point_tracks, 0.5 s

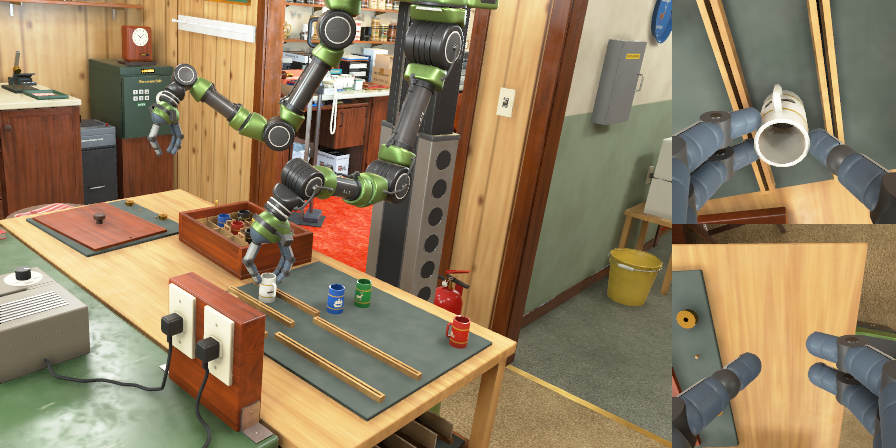R -541 -235 2029, -9 94 34, 62 -21 75, 30, tips 0 -24 146, 12 23 147, -12 23 147. L -154 117 1446, -9 94 33, -87 9 -48, 29, tips 0 23 146, 12 -23 147, -12 -22 147. Base. Camera 675, 9 -94 -34
0: (164.5, 111.2, 1.989)
1: (157.9, 149.9, 2.010)
2: (170.9, 148.0, 2.048)
3: (0.000, -0.024, 0.146)
4: (0.012, 0.023, 0.147)
5: (-0.012, 0.023, 0.147)
10: (269.6, 225.2, 1.406)
11: (256.9, 276.4, 1.434)
12: (276.7, 273.5, 1.457)
13: (0.000, 0.023, 0.146)
14: (0.012, -0.023, 0.147)
15: (-0.012, -0.022, 0.147)
base: (0.000, 0.000, 0.000)

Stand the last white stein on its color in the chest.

0: (164.4, 111.2, 1.988)
1: (157.9, 149.9, 2.010)
2: (170.8, 148.0, 2.047)
10: (270.1, 197.6, 1.388)
11: (260.6, 249.6, 1.420)
12: (274.0, 248.0, 1.436)
13: (0.000, 0.010, 0.141)
14: (0.012, -0.012, 0.143)
15: (-0.012, -0.011, 0.143)
